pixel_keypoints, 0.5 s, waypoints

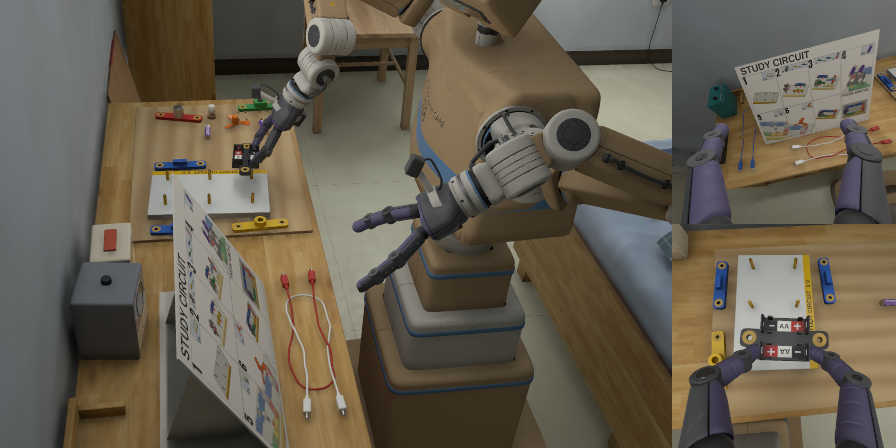R -168 -150 1681, -57 67 48, -5 -61 79, 52, tips 0 -34 145, 0 34 146. L 38 39 1094, -84 48 26, -2 -50 86, 126, tips 0 75 146, 0 -74 147. Base. Camera 1016, 5 -79 -60

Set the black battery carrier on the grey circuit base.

R456350507427425509426402501t500527491i500462486 L603477500524500500528585500 B500500500
